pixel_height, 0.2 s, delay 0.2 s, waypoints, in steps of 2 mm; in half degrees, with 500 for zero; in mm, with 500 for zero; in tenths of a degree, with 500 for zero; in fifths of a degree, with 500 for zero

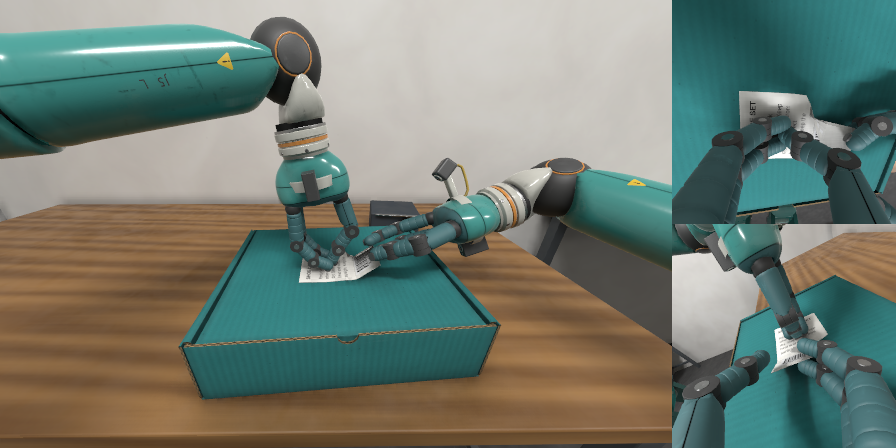R 58 154 264, -94 35 -6, 7 34 94, 27, tips 0 -23 145, 12 21 146, -12 22 147. L -9 175 279, 18 98 3, 98 -18 7, 0, tips 0 3 144, 12 -2 145, -12 -4 145. Base. Head 0 24. Camera 1075, 0 40 91, 100 0 0

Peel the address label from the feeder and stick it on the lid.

R387248460500500500499t500500499i500500500m500499499 L328258448501501500500t500480488i500515492m500514493 B500500500
